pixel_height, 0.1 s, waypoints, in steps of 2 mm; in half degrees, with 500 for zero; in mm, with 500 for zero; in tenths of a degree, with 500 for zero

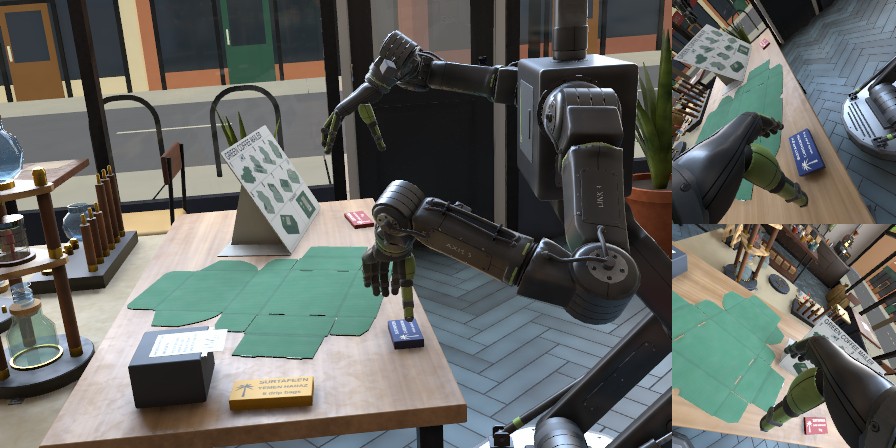R 21 267 1429, 0 100 0, -99 0 12, 96, tips 15 -12 123, 21 106 124, 4 106 125, -13 107 122, -28 104 102. L 76 470 1052, 2 100 -1, 17 -2 -99, 96, tips 15 12 123, 21 -106 124, 4 -106 125, -13 -107 122, -28 -104 102. Base. Camera 1329, -2 29 96, 100 7 0

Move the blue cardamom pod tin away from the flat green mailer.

R353146531500500500500 L402296428503511502500 B500500500
